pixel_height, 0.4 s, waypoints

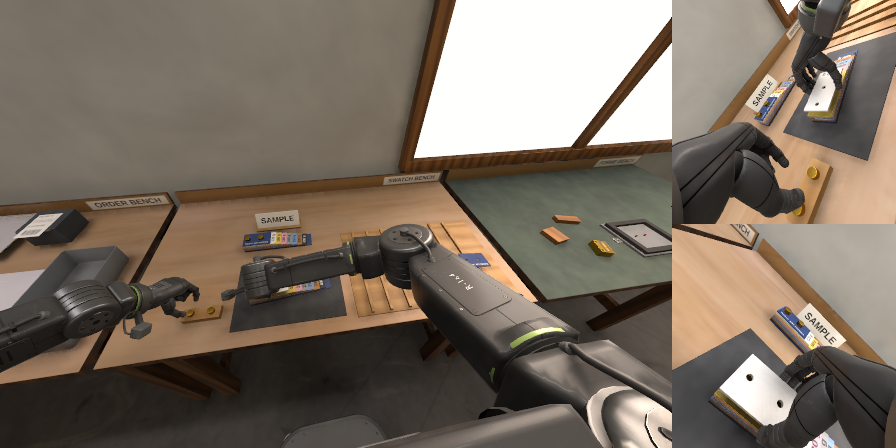R -193 577 333, -2 100 -1, -25 1 97, 52, tips 13 6 104, 18 71 105, 3 71 105, -11 70 102, -23 68 92. L -360 530 249, 1 100 0, -35 0 -94, 17, tips 13 -19 104, 13 -60 105, 5 -37 63, -8 -34 56, -18 -33 51. Base. Camera 625, 0 71 71, 100 0 0

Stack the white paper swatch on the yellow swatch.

R268284044500498502485t499504500i500498500m500499500r500498500 L188305095500500500500t500500500i500500500m499500500r500500500l500500500
